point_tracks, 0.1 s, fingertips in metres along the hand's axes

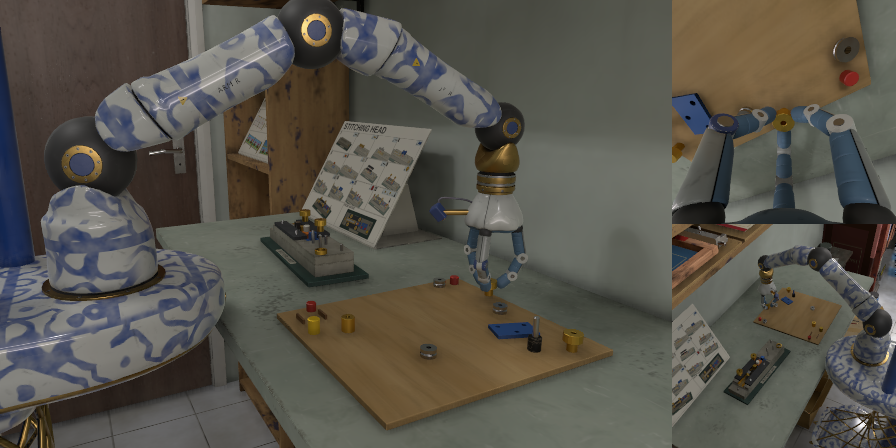R 256 93 894, 1 97 24, 55 -20 81, 20, tips 0 -19 146, 16 8 146, -15 9 146. Base. Camera 351, -1 -97 -24
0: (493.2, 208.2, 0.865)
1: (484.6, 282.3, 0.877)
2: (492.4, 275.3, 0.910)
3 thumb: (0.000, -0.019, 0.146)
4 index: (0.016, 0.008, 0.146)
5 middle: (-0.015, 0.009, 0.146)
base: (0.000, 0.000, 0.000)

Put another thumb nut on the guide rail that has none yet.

0: (480.5, 196.3, 0.876)
1: (474.4, 268.5, 0.894)
2: (478.4, 264.2, 0.916)
3 thumb: (0.000, -0.010, 0.142)
4 index: (0.005, 0.003, 0.141)
5 middle: (-0.004, 0.001, 0.140)
